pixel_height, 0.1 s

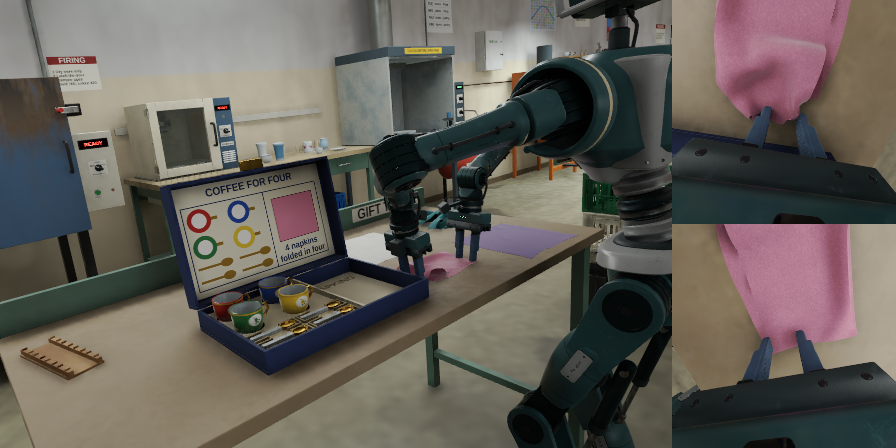R 312 433 1264, -12 99 -9, -61 -1 79, 34. L 150 434 1136, 12 99 9, 62 0 -78, 35. Base. Camera 449, -2 24 97, 100 10 0

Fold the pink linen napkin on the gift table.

R465254016500500500494 L413276015500500500492 B500500500
